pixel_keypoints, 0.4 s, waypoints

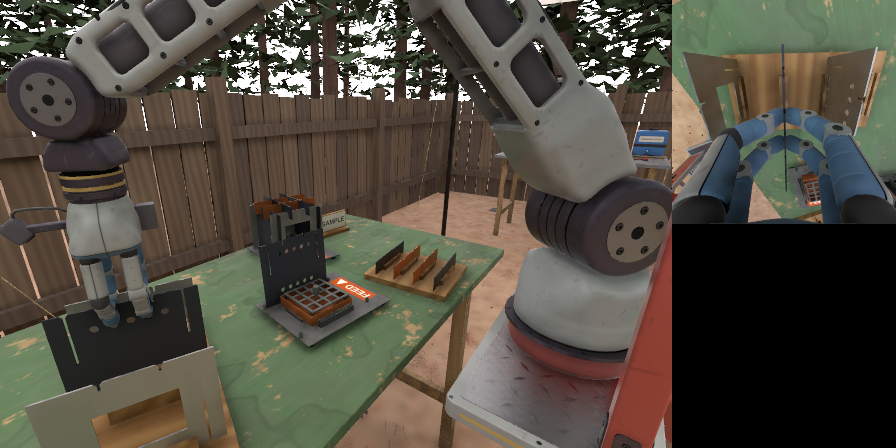R -267 109 430, 1 94 34, -49 -30 82, 0, tips 18 -5 145, 18 7 145, -18 7 146, -18 -5 146. Camera 414, -2 -95 -32

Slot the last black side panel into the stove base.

R320434565337568557336560554t500524485i500466477m500465476r500535475
